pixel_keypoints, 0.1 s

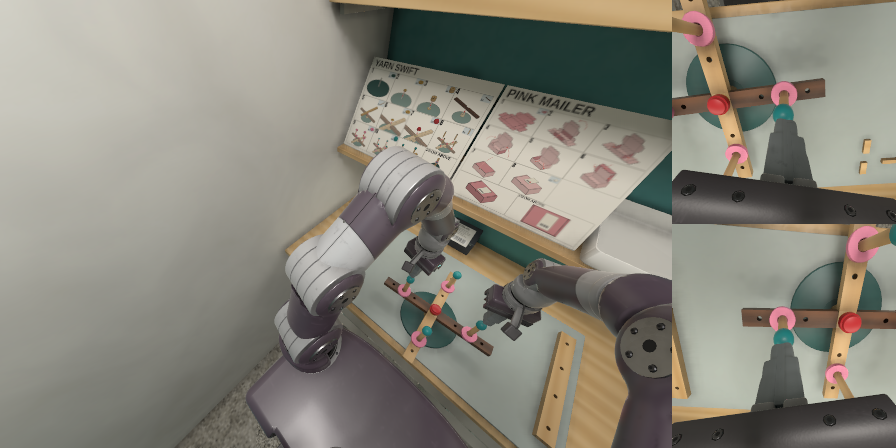R 407 252 596, 0 66 75, -88 -36 31, 0. L 242 148 689, 0 66 75, -53 -64 56, 0. Base. Camera 814, 0 -66 -75

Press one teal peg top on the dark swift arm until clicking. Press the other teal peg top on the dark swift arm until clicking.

R676617507 L587540506 B500500500
